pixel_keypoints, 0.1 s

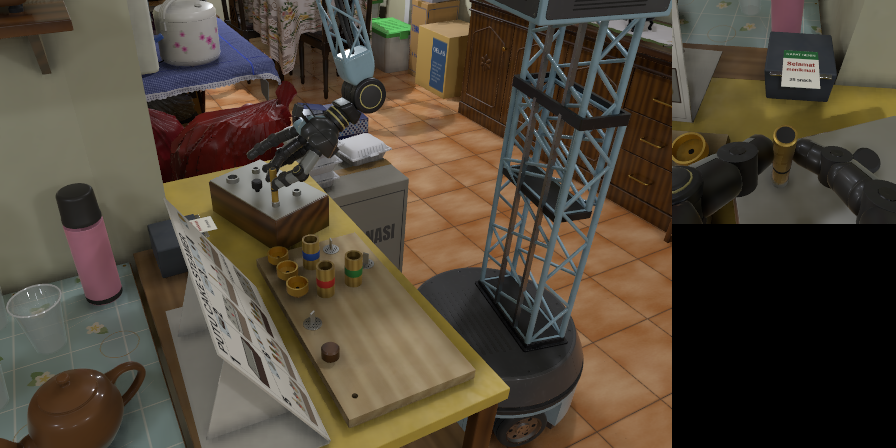R -136 -108 1305, -72 70 1, -45 -48 75, 11, tips 0 -19 176, 30 95 176, 0 16 178, -30 102 174. Camera 1595, -1 -83 -55

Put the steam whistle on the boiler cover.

R477374500444434499437425502t500499500i500500500m500501500r500502499
